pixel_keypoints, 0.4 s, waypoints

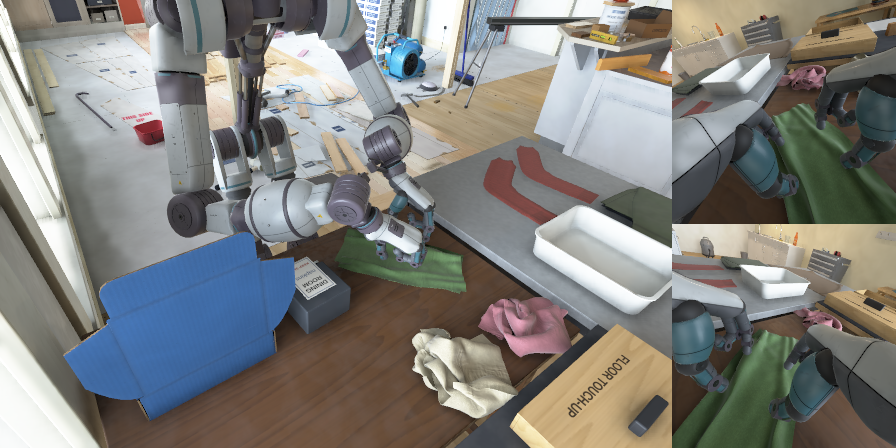R 161 87 1018, 8 58 81, 94 23 -25, 38, tips 22 18 153, 22 98 155, 8 54 93. L 195 32 1092, -13 92 37, -94 -23 25, 38, tips 21 -18 153, 22 -97 155, 9 -54 93. Base. Camera 736, 3 -79 -61

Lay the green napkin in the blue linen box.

R564518517552553514571560516t500501500i500500500m500500499 L579463510560522508578529510t500500500i500499500m499500500 B500500500
